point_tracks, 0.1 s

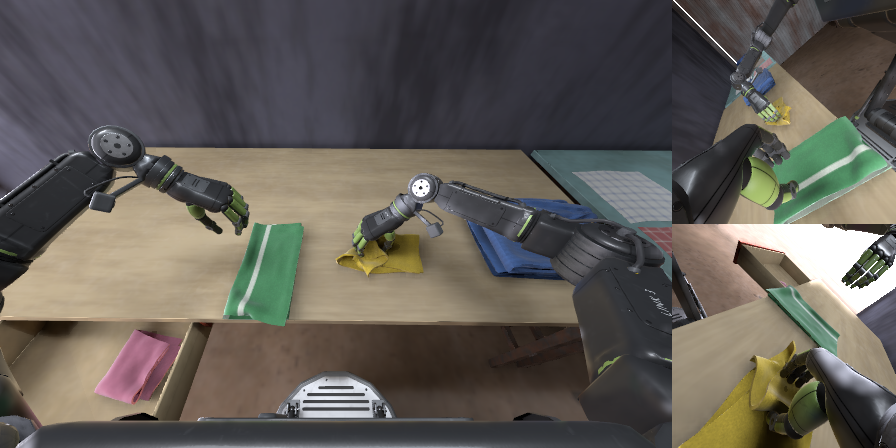R 107 74 636, 1 66 75, -98 14 -11, 50, tips 15 15 124, 21 81 126, 4 79 125, -12 80 122, -28 73 109. L -244 11 506, 7 66 75, -100 4 6, 31, tips 15 -24 124, 21 -70 125, 4 -70 125, -12 -70 121, -28 -72 110. Base. Head 0 49. Camera 1358, 0 -66 -75
0: (378.3, 220.6, 0.546)
1: (384.4, 247.2, 0.640)
2: (360.6, 250.9, 0.632)
3: (0.015, 0.015, 0.124)
4: (0.021, 0.081, 0.126)
5: (0.004, 0.079, 0.125)
6: (-0.012, 0.080, 0.122)
7: (-0.028, 0.073, 0.109)
10: (198.8, 186.7, 0.416)
11: (216.0, 228.4, 0.508)
12: (237.9, 227.6, 0.504)
13: (0.015, -0.024, 0.124)
14: (0.021, -0.070, 0.125)
15: (0.004, -0.070, 0.125)
16: (-0.012, -0.070, 0.121)
17: (-0.028, -0.072, 0.110)
base: (0.000, 0.000, 0.000)
head: (0.000, 0.850)

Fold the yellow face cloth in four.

0: (378.3, 220.7, 0.547)
1: (383.1, 247.5, 0.640)
2: (362.0, 250.7, 0.633)
3: (0.015, 0.019, 0.124)
4: (0.021, 0.076, 0.126)
5: (0.004, 0.074, 0.125)
6: (-0.012, 0.075, 0.122)
7: (-0.027, 0.068, 0.109)
10: (198.8, 186.7, 0.416)
11: (216.0, 228.4, 0.508)
12: (238.0, 227.6, 0.504)
13: (0.015, -0.024, 0.125)
14: (0.020, -0.070, 0.126)
16: (-0.012, -0.070, 0.122)
17: (-0.028, -0.073, 0.110)
